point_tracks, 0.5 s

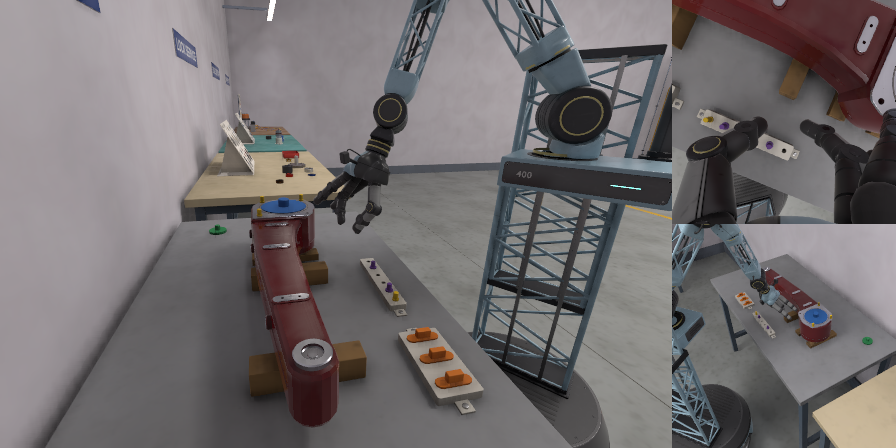R 36 -10 858, -36 93 11, -56 -31 77, 44, tips 0 -35 176, 30 124 157, 0 32 178, -30 124 157. Camera 441, 1 -94 -34
0: (366.6, 174.5, 0.844)
1: (356.9, 222.9, 0.833)
2: (342.2, 215.4, 0.882)
3: (0.000, -0.035, 0.176)
4: (0.030, 0.124, 0.157)
5: (0.000, 0.032, 0.178)
6: (-0.030, 0.124, 0.157)

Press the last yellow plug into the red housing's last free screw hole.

0: (395.8, 205.1, 0.772)
1: (388.4, 259.0, 0.761)
2: (368.4, 249.2, 0.806)
